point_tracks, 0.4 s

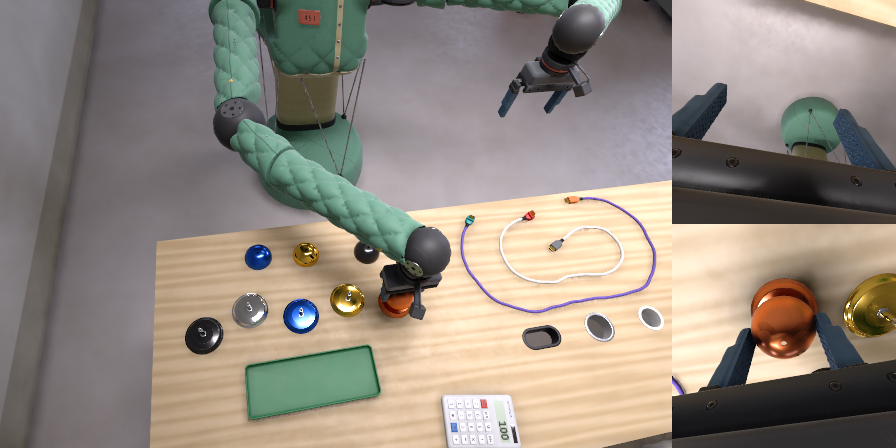R 142 154 906, -8 50 86, -98 12 -16, 62. L 452 -273 972, -8 50 86, -98 12 -16, 110. Camera 901, 8 -50 -86
0: (412.4, 270.9, 0.803)
1: (416.7, 289.7, 0.913)
2: (381.2, 295.1, 0.900)
10: (552.6, 66.2, 0.868)
11: (500.3, 110.0, 0.961)
12: (550.0, 106.0, 0.982)

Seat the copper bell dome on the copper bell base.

0: (411.4, 272.1, 0.809)
1: (414.2, 290.9, 0.918)
2: (382.5, 295.7, 0.906)
10: (552.6, 66.2, 0.868)
11: (500.3, 110.1, 0.961)
12: (550.0, 106.0, 0.982)
